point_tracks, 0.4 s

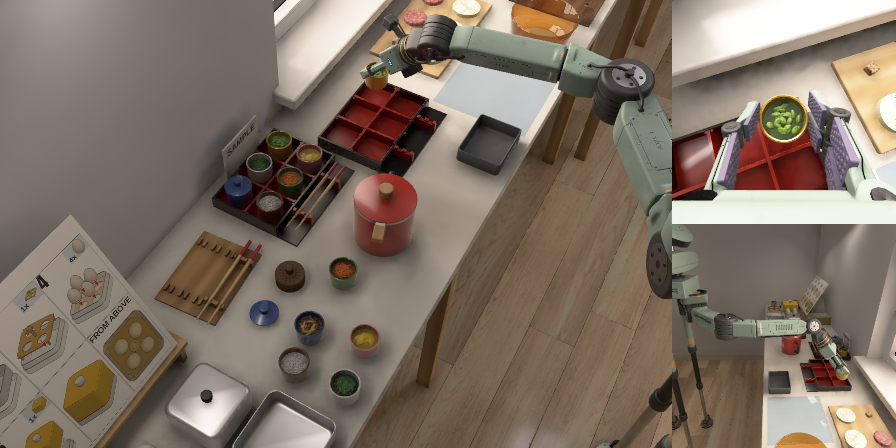R 93 -353 1723, -43 4 90, 77 -50 39, 54. Base. Camera 1247, 1 -61 -79
0: (403.8, 52.7, 1.615)
1: (364.0, 72.7, 1.708)
2: (388.7, 58.9, 1.737)
base: (0.000, 0.000, 0.000)

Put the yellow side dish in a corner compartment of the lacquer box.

0: (403.6, 57.5, 1.623)
1: (365.3, 76.5, 1.718)
2: (387.2, 64.2, 1.744)
